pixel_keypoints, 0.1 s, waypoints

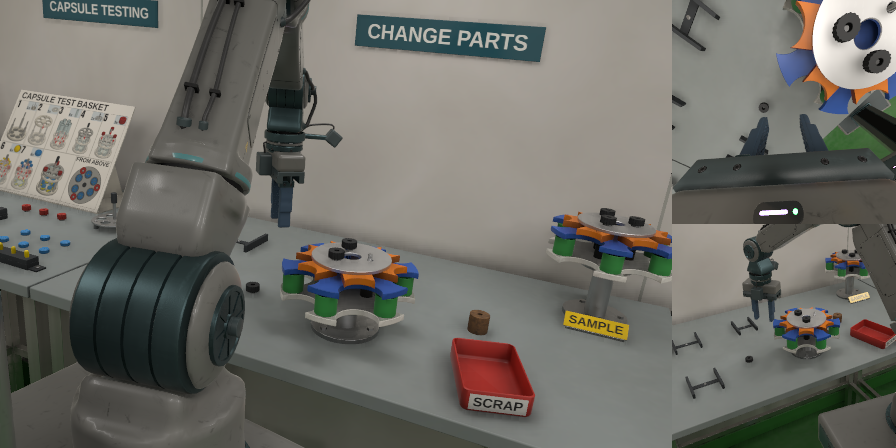R -99 -14 1024, -8 95 30, 33 31 -89, 42. Base. Camera 476, 8 -95 -30

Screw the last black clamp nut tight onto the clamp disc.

R438404523425492518442508527 B500500500
